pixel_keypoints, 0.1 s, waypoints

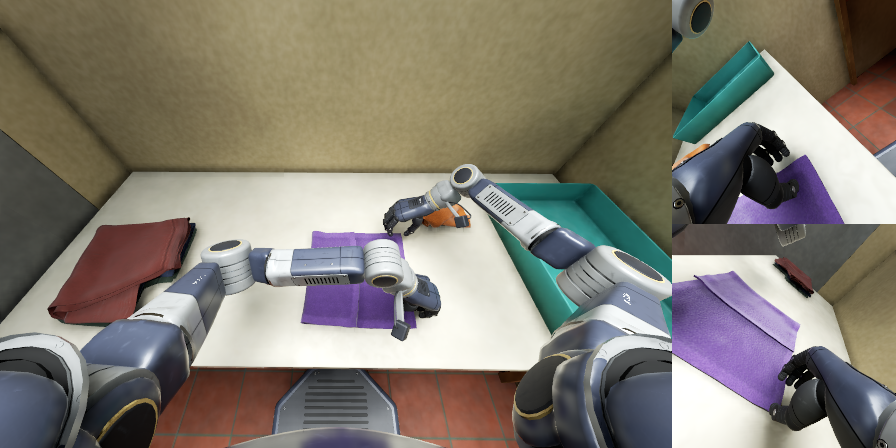R 196 26 708, -8 62 78, -100 -8 -4, 34, tips 15 23 125, 21 71 125, 4 71 125, -13 72 122, -27 74 109. L 187 216 558, -4 62 78, -100 -5 -2, 35, tips 15 -22 124, 21 -72 125, 4 -71 125, -13 -72 121, -28 -74 110. Base. Head 0 52. Camera 620, 0 -62 -79

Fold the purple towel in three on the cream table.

R573480527570518524551516524t501498500i500501500m500500500r500500500 L590608537560633531585634531t500500500i500500500m500500500r501500500l500501500 B500500500 E499500
